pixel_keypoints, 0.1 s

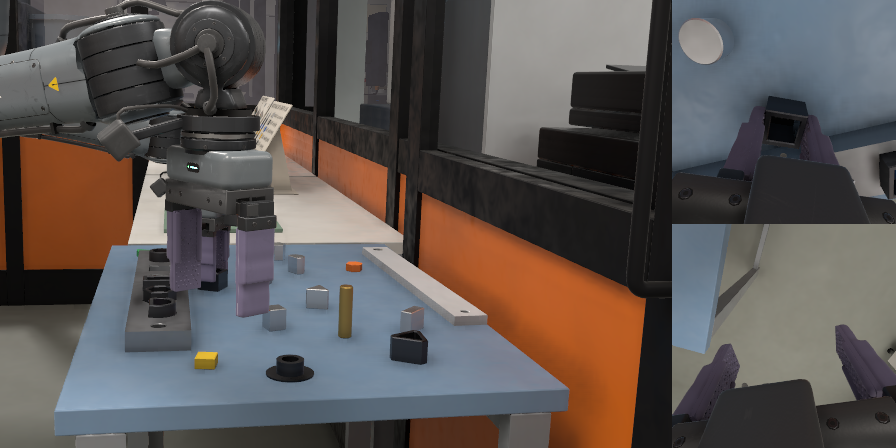R -104 56 724, -3 98 17, 67 15 -73, 94. L -198 75 1323, -3 98 17, -28 15 -95, 36. Base. Camera 333, 3 -99 -17

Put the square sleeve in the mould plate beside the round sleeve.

R382391500 L378458500370573504382564496
